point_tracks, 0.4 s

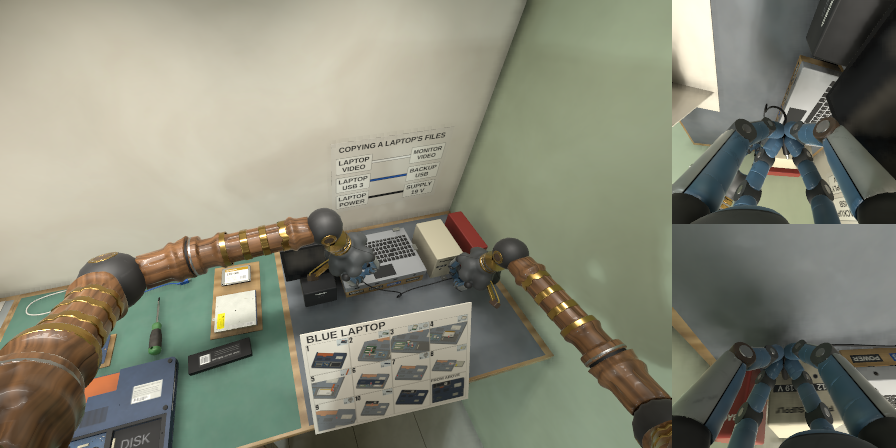R 419 180 1057, -9 37 92, -82 -56 14, 6, tips 0 -14 179, 14 -1 180, 2 11 178, -12 -3 179. L 77 135 915, 36 46 81, -91 -1 41, 8, tips 0 13 178, 12 0 177, 1 -15 178, -13 1 178. Base. Camera 952, 0 -68 -73
0: (476.8, 267.7, 0.946)
1: (462.0, 278.3, 1.055)
2: (455.4, 273.9, 1.059)
3: (0.000, -0.014, 0.179)
4: (0.014, -0.001, 0.180)
5: (0.002, 0.011, 0.178)
6: (-0.012, -0.003, 0.179)
10: (347.7, 253.6, 0.817)
11: (356.7, 268.9, 0.920)
12: (365.8, 269.5, 0.909)
13: (0.000, 0.013, 0.178)
14: (0.012, 0.000, 0.177)
15: (0.001, -0.015, 0.178)
16: (-0.013, 0.001, 0.178)
base: (0.000, 0.000, 0.000)

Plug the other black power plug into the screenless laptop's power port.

0: (475.2, 266.0, 0.948)
1: (460.3, 276.4, 1.058)
2: (454.0, 272.3, 1.061)
3: (0.000, -0.012, 0.179)
4: (0.012, 0.000, 0.179)
5: (-0.017, 0.012, 0.177)
6: (-0.002, 0.014, 0.173)
10: (347.7, 253.5, 0.818)
11: (358.0, 268.9, 0.919)
12: (364.4, 269.4, 0.911)
13: (0.000, 0.012, 0.178)
14: (0.011, 0.000, 0.177)
15: (0.000, -0.011, 0.177)
16: (-0.010, 0.000, 0.177)
